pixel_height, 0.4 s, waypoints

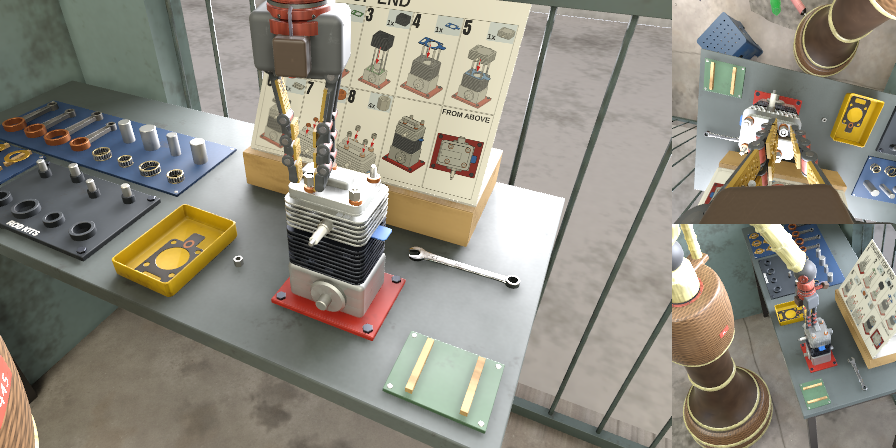R -36 317 511, 0 100 0, -98 0 20, 20. Camera 542, -1 62 78, 100 1 0

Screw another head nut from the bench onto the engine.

R307165226500388500500
